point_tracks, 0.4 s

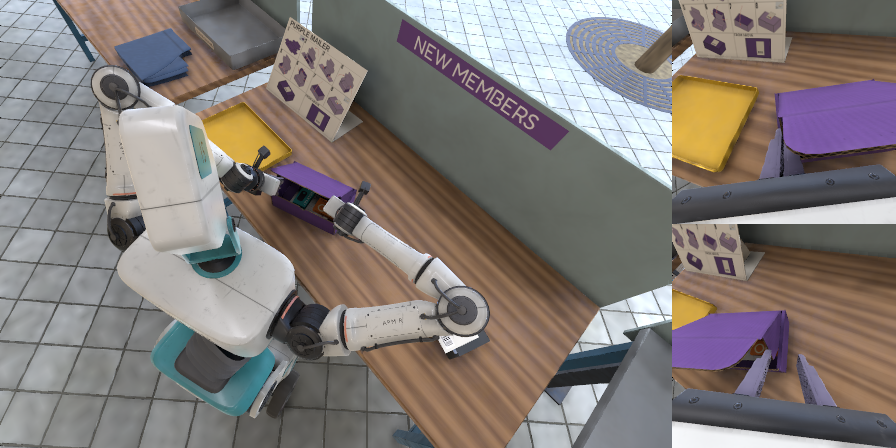R 29 -30 993, -1 -7 100, 81 59 6, 48. L -191 -144 1071, 23 -10 97, 89 43 -16, 2. Base. Camera 986, 10 -49 -86
0: (346.3, 215.3, 0.874)
1: (335.5, 206.9, 0.992)
2: (353.2, 219.8, 0.995)
10: (261.0, 178.6, 0.955)
11: (280.2, 181.0, 1.069)
12: (274.5, 178.3, 1.073)
base: (0.000, 0.000, 0.000)

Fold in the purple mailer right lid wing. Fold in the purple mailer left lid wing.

0: (371.1, 216.4, 0.873)
1: (339.1, 201.9, 0.953)
2: (347.6, 221.6, 0.982)
10: (260.1, 178.3, 0.955)
11: (279.3, 180.5, 1.069)
12: (274.2, 178.1, 1.073)
